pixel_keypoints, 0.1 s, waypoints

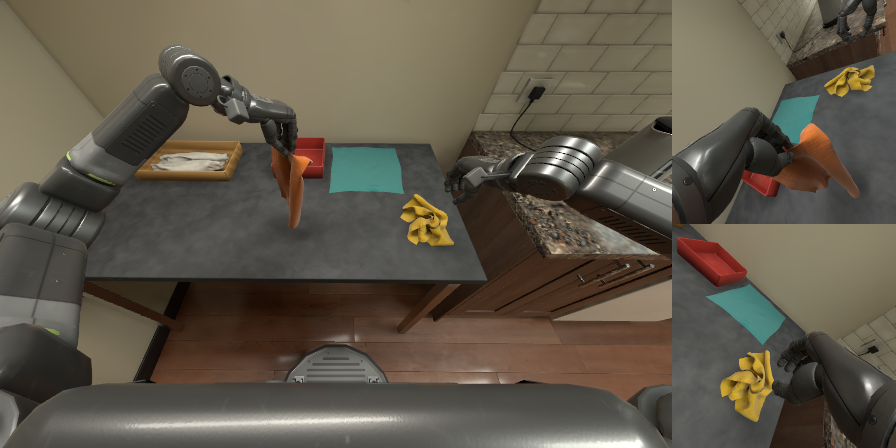R 288 -73 545, -2 49 87, -13 -87 48, 22, tips 15 29 124, 21 65 125, 4 65 125, -13 65 122, -28 67 109. L -112 -177 529, 11 53 84, -77 58 -26, 0, tips 15 -36 124, 21 -51 125, 2 -50 125, -13 -47 122, -28 -49 110. Base. Head 0 53. Camera 593, 0 -60 -80

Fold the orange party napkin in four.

R645399501621466498613442504t500500500i500501501m499499500r500500500l500500500 L427305496443384498449378499t504464482i498520490m503510495r500500500l500500500 B501500500
